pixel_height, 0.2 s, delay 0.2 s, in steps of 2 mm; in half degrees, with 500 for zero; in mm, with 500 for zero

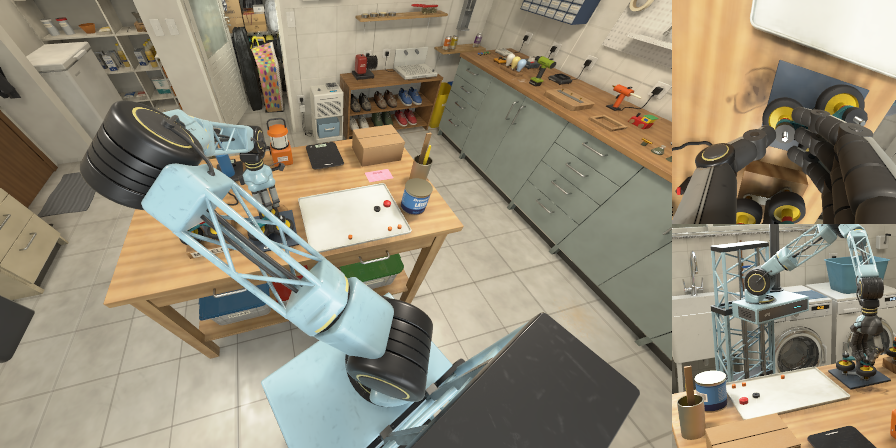R -275 716 719, 0 100 0, 48 0 -88, 24, tips 0 -23 176, 30 18 177, 0 24 179, -30 16 177. Camera 1710, 0 76 65, 100 0 0

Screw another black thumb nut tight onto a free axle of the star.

R264202498500492500503t500499500i500501500m500502500r500502500
